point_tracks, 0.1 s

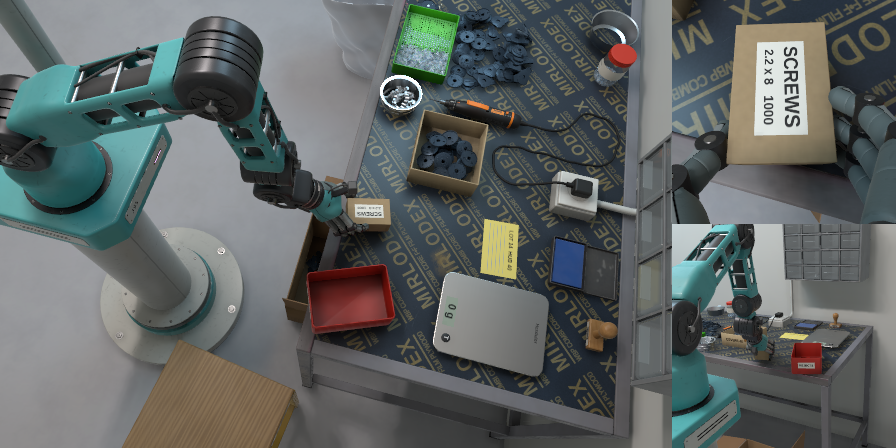R 40 -22 1090, 67 26 70, 5 92 -39, 54, tips 0 -36 122, 19 33 123, 0 33 123, -19 32 123. Camera 1040, 4 -38 -92
0: (314.6, 195.4, 1.006)
1: (353.1, 196.8, 1.104)
2: (355.3, 228.6, 1.075)
3: (0.000, -0.036, 0.122)
4: (0.019, 0.033, 0.123)
5: (0.000, 0.033, 0.123)
6: (-0.019, 0.032, 0.123)

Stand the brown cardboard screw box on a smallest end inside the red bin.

0: (315.4, 186.7, 0.957)
1: (353.5, 194.5, 1.056)
2: (357.3, 219.7, 1.028)
3: (0.000, -0.012, 0.117)
4: (0.019, 0.021, 0.121)
5: (0.000, 0.018, 0.121)
6: (-0.019, 0.018, 0.120)
